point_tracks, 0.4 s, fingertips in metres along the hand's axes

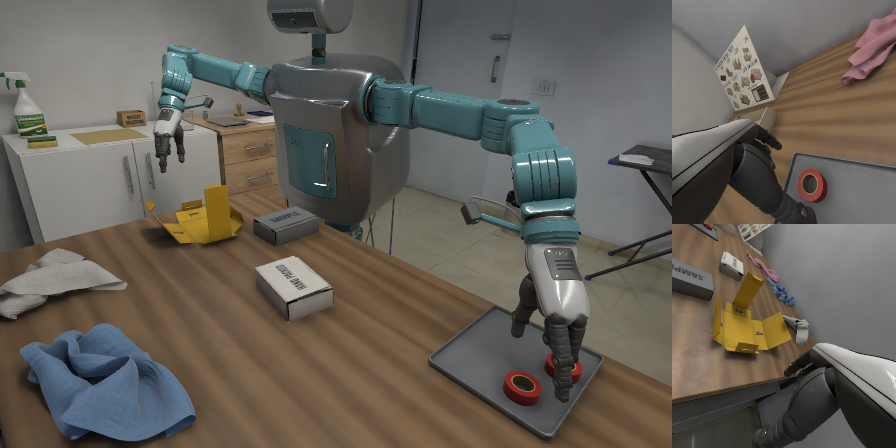R -432 -162 1064, -3 91 40, -13 40 -91, 56, tips 15 -2 124, 15 95 126, 7 44 74. L 245 161 491, -3 92 40, -4 -40 91, 61, tips 15 3 124, 14 -102 124, 6 -44 74. Base. Camera 408, 3 -91 -40
0: (165.1, 115.2, 1.015)
1: (178.4, 158.1, 1.098)
2: (164.0, 165.5, 1.029)
3 thumb: (0.015, -0.002, 0.124)
4 index: (0.015, 0.095, 0.126)
5 middle: (0.007, 0.044, 0.074)
10: (560.9, 269.2, 0.443)
11: (520.5, 332.9, 0.528)
12: (553.8, 380.0, 0.454)
13 thumb: (0.015, 0.003, 0.124)
14 index: (0.014, -0.102, 0.124)
15 middle: (0.006, -0.044, 0.074)
base: (0.000, 0.000, 0.000)

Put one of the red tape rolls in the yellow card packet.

0: (165.1, 115.2, 1.015)
1: (178.4, 158.0, 1.099)
2: (163.9, 165.6, 1.029)
3 thumb: (0.015, -0.001, 0.124)
4 index: (0.015, 0.096, 0.126)
10: (560.8, 269.2, 0.443)
11: (518.7, 330.5, 0.533)
12: (556.1, 383.5, 0.449)
13 thumb: (0.015, 0.011, 0.124)
14 index: (0.015, -0.104, 0.124)
15 middle: (0.007, -0.044, 0.075)
